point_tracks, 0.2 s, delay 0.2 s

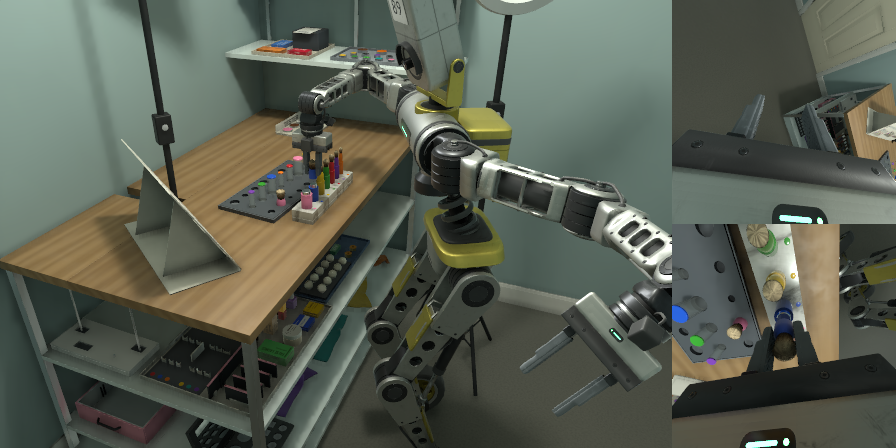R -69 -162 1650, 1 87 49, 92 19 -34, 25. L 266 205 690, -71 66 26, -50 -73 47, 50. Base. Camera 1606, 0 -87 -49
0: (311.0, 131.8, 1.591)
1: (305.4, 168.5, 1.658)
2: (318.8, 170.7, 1.642)
10: (625.8, 327.8, 0.658)
11: (526.9, 361.6, 0.706)
12: (564.8, 409.9, 0.673)
base: (0.000, 0.000, 0.000)

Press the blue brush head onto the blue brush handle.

0: (311.1, 133.8, 1.594)
1: (309.1, 171.0, 1.657)
2: (315.1, 172.0, 1.650)
10: (625.8, 328.2, 0.658)
11: (526.9, 362.0, 0.706)
12: (564.8, 410.2, 0.673)
